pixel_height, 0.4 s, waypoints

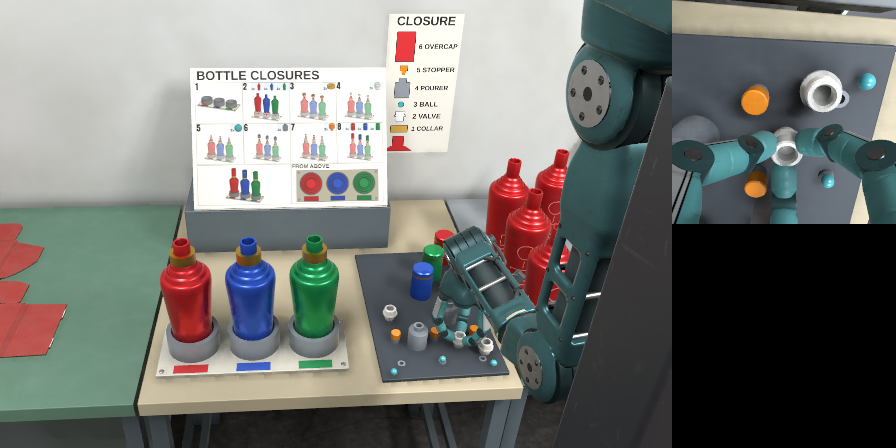R 245 801 885, 0 100 0, -36 0 -93, 15, tips 0 -14 151, 15 9 152, -13 8 152. Base. Camera 839, 1 54 84, 100 -2 0

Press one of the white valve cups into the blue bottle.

R455317074500500500505t500524484i468482474m532482473 B500500500
